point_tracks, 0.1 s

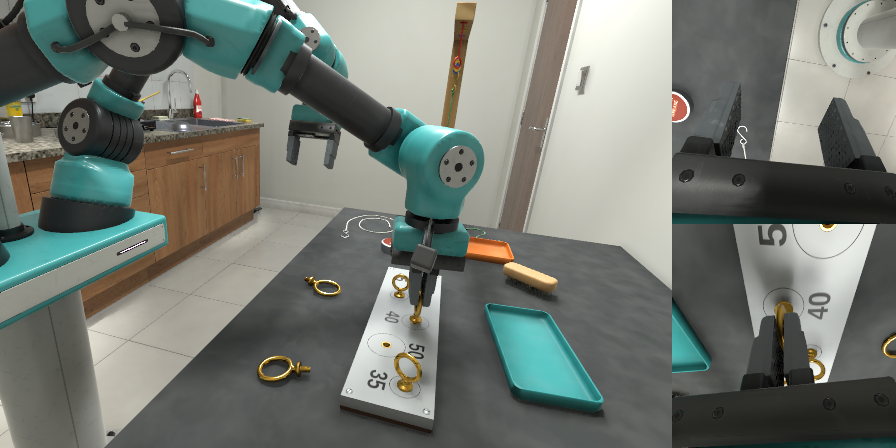R 120 98 542, -7 94 33, -99 -10 8, 5. L -52 -130 767, -16 99 -5, -96 -14 24, 67. Camera 331, 6 -94 -33
0: (431.7, 211.3, 0.503)
1: (427.8, 292.4, 0.541)
2: (409.8, 290.3, 0.543)
10: (319.0, 101.0, 0.773)
11: (289.3, 156.4, 0.777)
12: (330.2, 160.8, 0.756)

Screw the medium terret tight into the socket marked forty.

0: (431.7, 210.6, 0.502)
1: (425.6, 292.9, 0.537)
2: (412.3, 288.4, 0.546)
10: (319.0, 101.0, 0.772)
11: (289.3, 156.4, 0.777)
12: (330.1, 160.8, 0.756)
